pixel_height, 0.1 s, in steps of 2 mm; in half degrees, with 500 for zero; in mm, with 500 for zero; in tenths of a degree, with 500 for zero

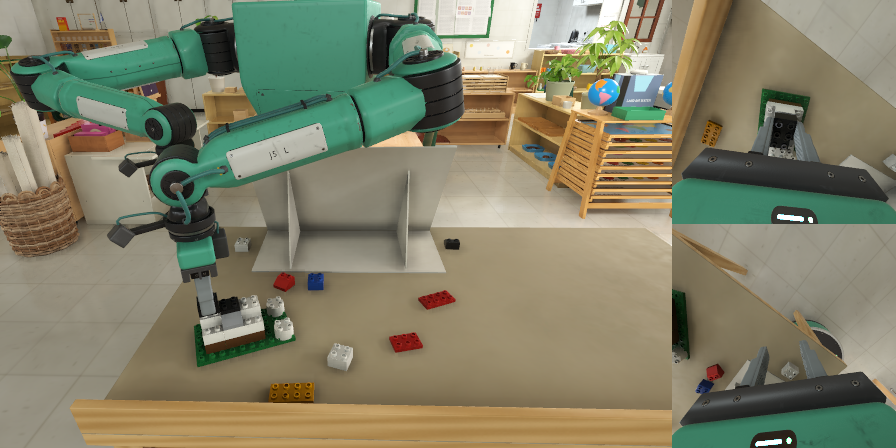R -311 364 733, 0 100 0, -72 0 70, 46. L -211 383 498, 0 100 0, -35 0 93, 30. Base. Camera 1211, -1 45 89, 100 1 0

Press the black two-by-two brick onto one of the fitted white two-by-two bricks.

R190223424500500500500 L207304409500500500487 B500500500
